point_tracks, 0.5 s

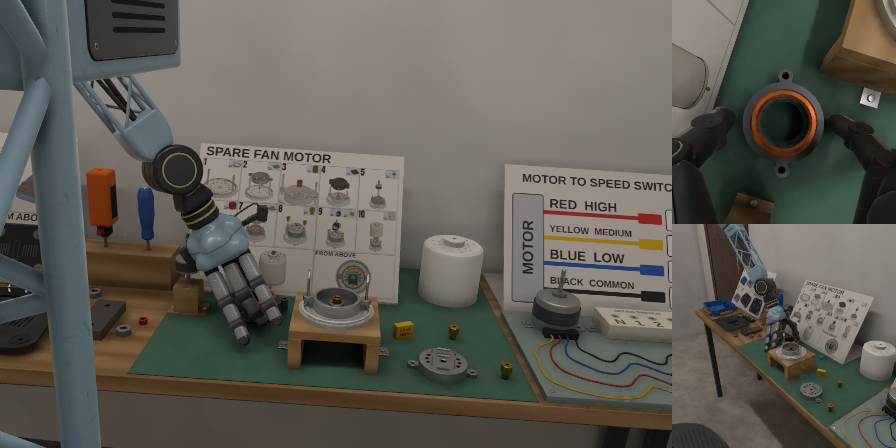R -145 137 1046, 44 81 38, 22 32 -92, 98, tips 0 -63 176, 30 124 157, 0 57 178, -30 121 161. Base. Camera 1285, 6 -95 -32
0: (220.7, 245.8, 1.000)
1: (251.8, 285.5, 1.100)
2: (258.0, 314.0, 0.991)
3: (0.000, -0.063, 0.176)
4: (0.030, 0.124, 0.157)
5: (0.000, 0.057, 0.178)
6: (-0.030, 0.121, 0.161)
base: (0.000, 0.000, 0.000)

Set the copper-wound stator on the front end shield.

0: (220.9, 245.6, 1.000)
1: (252.1, 286.1, 1.097)
2: (257.9, 312.8, 0.995)
3: (0.000, -0.059, 0.176)
4: (0.030, 0.125, 0.156)
5: (0.000, 0.053, 0.178)
6: (-0.030, 0.125, 0.157)
